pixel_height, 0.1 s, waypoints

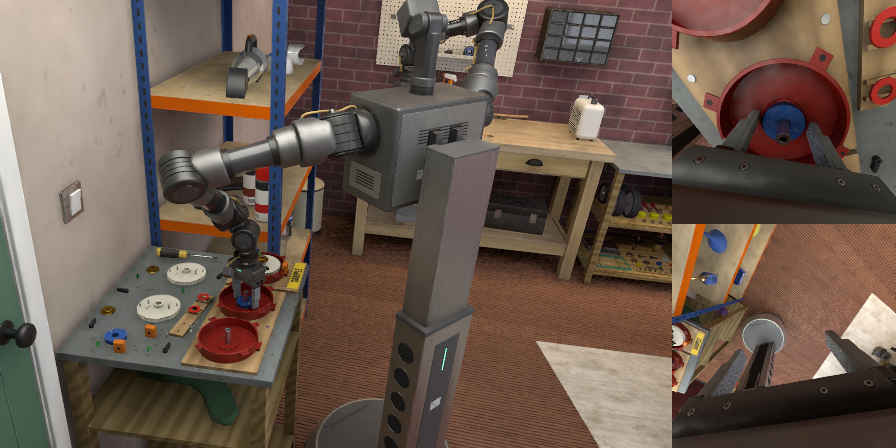R 282 497 1943, 0 100 0, 77 0 63, 110. L -195 916 1348, 0 100 0, -76 0 64, 67. Base. Camera 949, 3 44 90, 100 -7 0

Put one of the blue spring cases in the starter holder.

R404114452 L245298033500500500501 B500500500
